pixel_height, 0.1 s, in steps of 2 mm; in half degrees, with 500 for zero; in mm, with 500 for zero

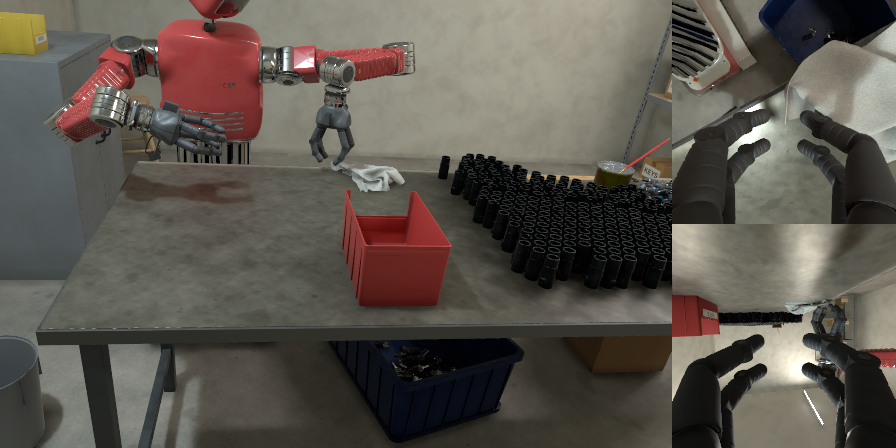R -243 395 1192, 92 31 24, -25 -1 97, 39, tips 18 -28 146, 18 28 146, -18 28 146, -18 -28 146. L 25 495 1425, 0 100 0, 92 0 -39, 31, tips 18 24 146, 18 -23 147, -18 -23 147, -18 24 146. Camera 1298, 4 44 90, 100 -8 0

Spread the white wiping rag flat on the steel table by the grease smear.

R216140452500500500501t500500500i500500500m500500500r500500500 L329161394500500500492t500496500i500505500m500505500r500496500
